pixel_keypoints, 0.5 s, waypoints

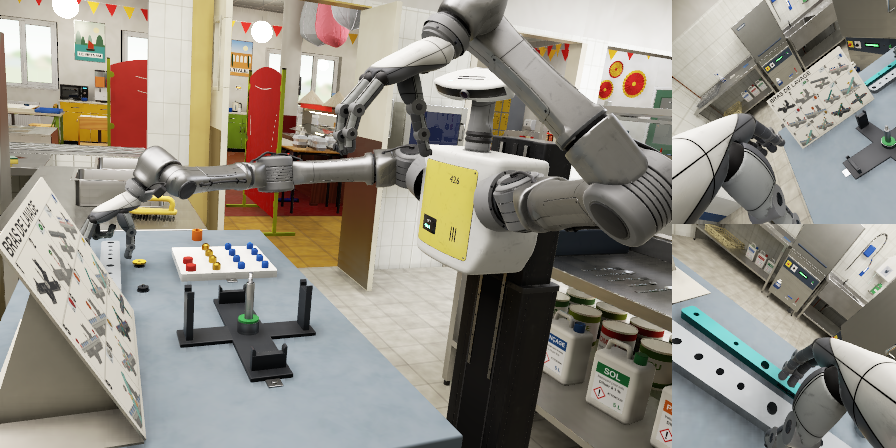R -521 69 1236, -9 97 23, -92 1 -40, 63, tips 12 11 134, 26 91 136, 7 90 136, -11 44 71. L 65 -107 731, -9 97 23, 92 -1 38, 104, tips 9 10 133, 25 -112 135, 7 -113 135, -11 -113 131. Base. Camera 440, 9 -97 -23

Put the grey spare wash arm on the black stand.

R273486505295560506253563505t500500500i500500500m500500500r499500500 L556244500 B500500500
